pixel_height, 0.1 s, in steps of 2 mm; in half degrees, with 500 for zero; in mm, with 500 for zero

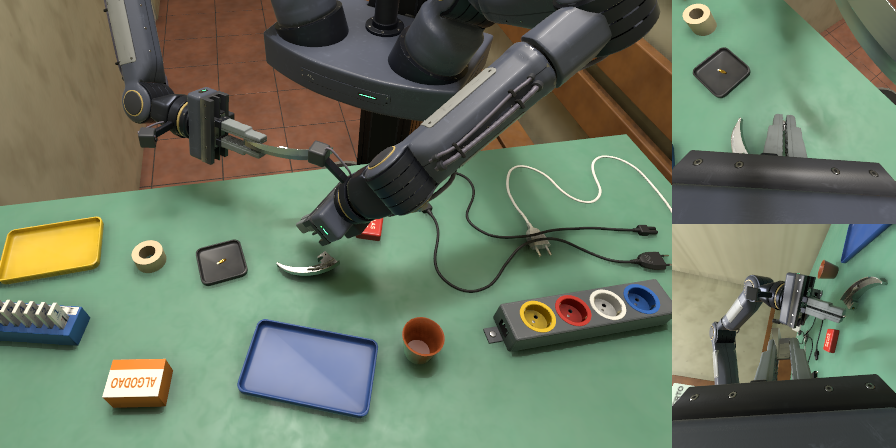R -114 489 561, 88 -1 -48, -13 96 -25, 14. L -35 583 478, -56 77 31, 53 4 85, 3. Camera 1436, 2 77 63, 100 -2 0

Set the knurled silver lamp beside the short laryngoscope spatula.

R256144474500500500487 L306232413504503499497
